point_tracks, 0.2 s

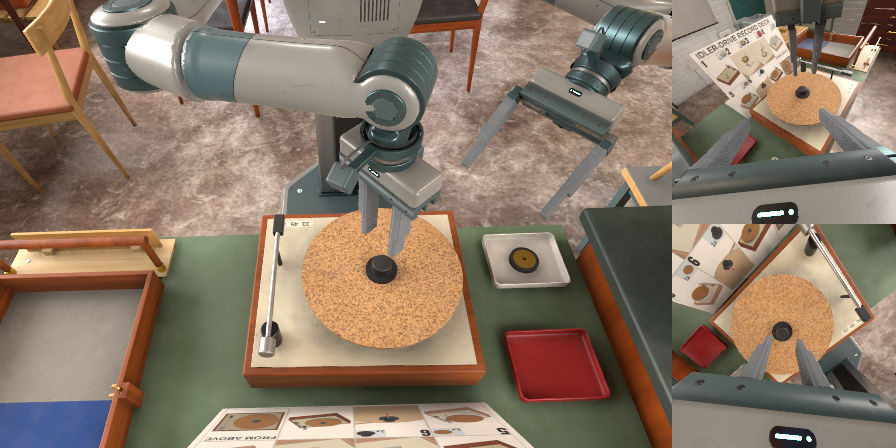R 68 17 633, 4 59 80, -65 -60 47, 44. L 257 -61 649, -59 79 15, -67 -59 46, 128. Base. Camera 1514, -4 -60 -80
0: (386.2, 179.1, 0.537)
1: (397.1, 248.1, 0.618)
2: (366.3, 221.4, 0.648)
10: (559.1, 116.7, 0.631)
11: (465.9, 157.2, 0.683)
12: (549.5, 211.1, 0.615)
base: (0.000, 0.000, 0.000)

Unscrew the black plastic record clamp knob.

0: (385.6, 191.1, 0.555)
1: (396.2, 256.6, 0.636)
2: (366.4, 230.3, 0.666)
10: (554.1, 128.1, 0.648)
11: (463.5, 166.8, 0.700)
12: (544.7, 220.2, 0.633)
